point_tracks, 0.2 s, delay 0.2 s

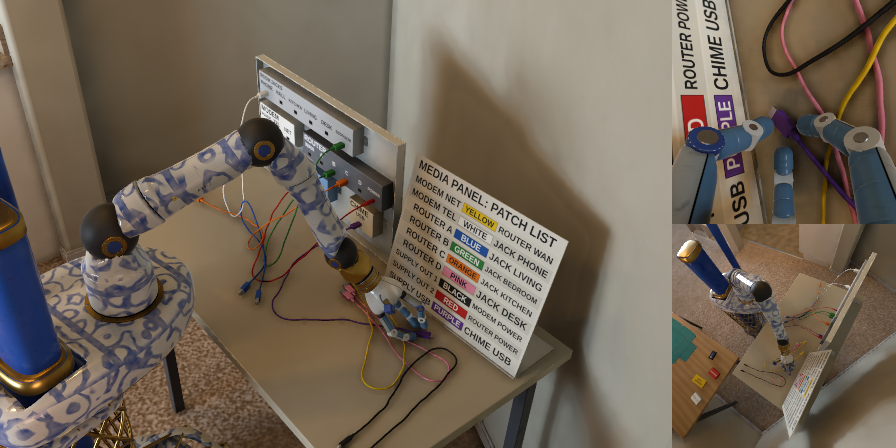R 182 234 1726, 68 68 28, -68 45 58, 25, tips 0 -19 147, 19 11 147, -18 10 147. Base. Camera 2030, 0 -80 -60
0: (380.0, 291.3, 1.693)
1: (422.5, 321.9, 1.713)
2: (407.8, 329.2, 1.739)
3: (0.000, -0.019, 0.147)
4: (0.019, 0.011, 0.147)
5: (-0.018, 0.010, 0.147)
base: (0.000, 0.000, 0.000)

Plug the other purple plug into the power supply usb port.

0: (380.1, 294.3, 1.699)
1: (422.4, 324.8, 1.719)
2: (407.6, 332.2, 1.745)
4: (0.019, 0.013, 0.146)
5: (-0.018, 0.013, 0.147)
